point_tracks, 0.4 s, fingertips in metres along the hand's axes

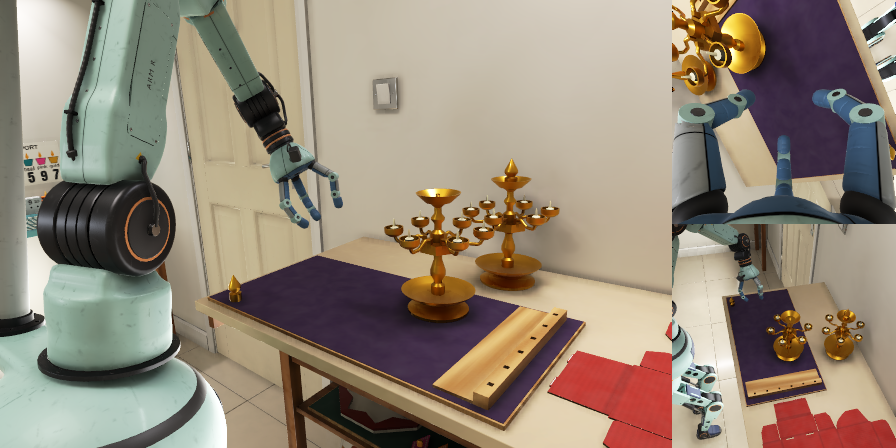R -36 -23 927, 49 87 5, -83 46 32, 73, tips 0 -45 146, 38 22 147, -38 22 147. Base. Camera 418, -6 -97 -25
0: (288.1, 160.0, 0.922)
1: (336.6, 200.7, 0.912)
2: (299.2, 221.9, 0.942)
3 thumb: (0.000, -0.045, 0.146)
4 index: (0.038, 0.022, 0.147)
5 middle: (-0.038, 0.022, 0.147)
base: (0.000, 0.000, 0.000)

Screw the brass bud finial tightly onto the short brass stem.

0: (254.9, 180.3, 0.943)
1: (292.5, 229.8, 0.951)
2: (252.3, 240.0, 0.973)
5 middle: (-0.038, 0.022, 0.146)
